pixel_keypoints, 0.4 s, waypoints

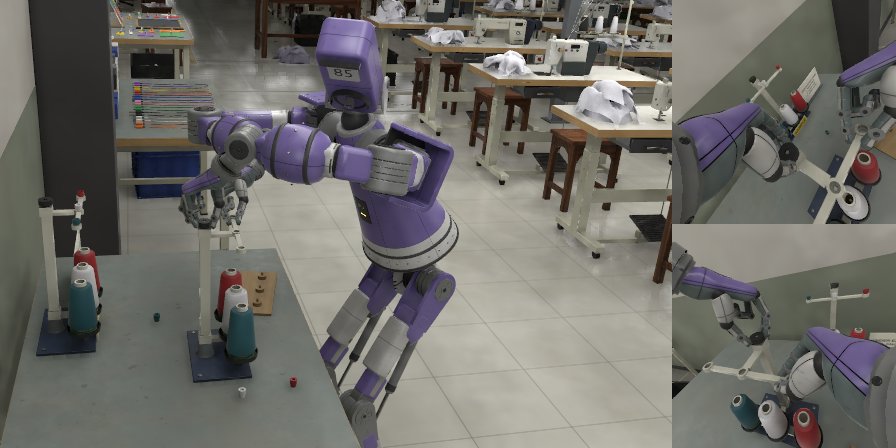R -238 -10 1815, 14 92 -37, -96 5 -26, 0, tips 15 35 124, 16 54 125, 6 45 63, -10 43 55. L -285 -5 1715, -4 91 41, 95 16 -26, 22, tips 17 -29 124, 23 -69 125, 6 -62 124, -10 -43 55. Base. Camera 985, 6 -93 -37

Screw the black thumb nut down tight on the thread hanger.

R390422501399491500390492500t504532485i507470483m500500500r500500500 L366415502372495503365492502t501468488i499519494m499513495r500501501 B500500500
